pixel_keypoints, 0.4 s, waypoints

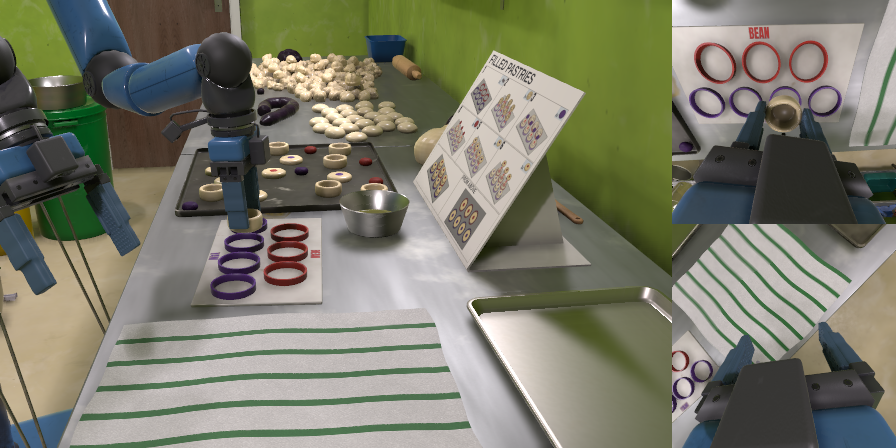R -249 34 697, 49 87 2, -53 32 -79, 94. L -135 -16 1040, 8 93 36, -18 37 -91, 50. Base. Camera 456, -1 -93 -37

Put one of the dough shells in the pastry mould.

R190393500 L384397434388535436403508436 B500500500
